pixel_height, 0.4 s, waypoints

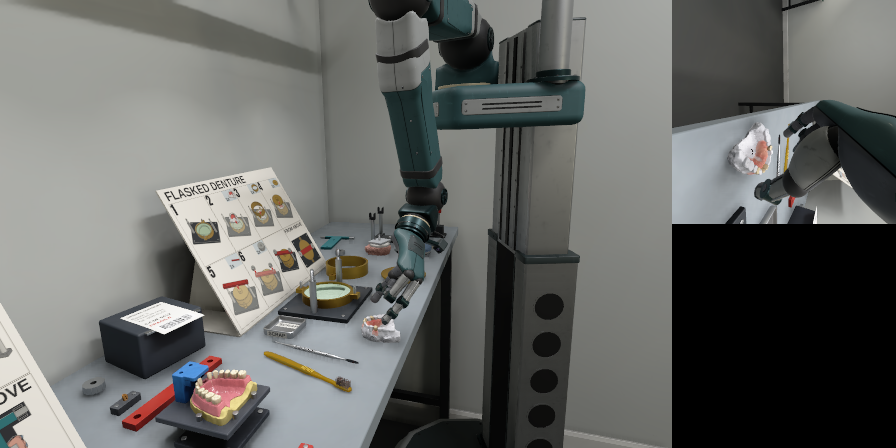R 67 311 715, -62 79 -7, 11 0 -99, 51, tips 15 2 124, 15 92 125, 7 43 74. Base. Camera 364, -1 22 98, 100 4 0

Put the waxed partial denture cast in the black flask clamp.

R382321023500500500501t500499500i500501501m500500500 B500500500
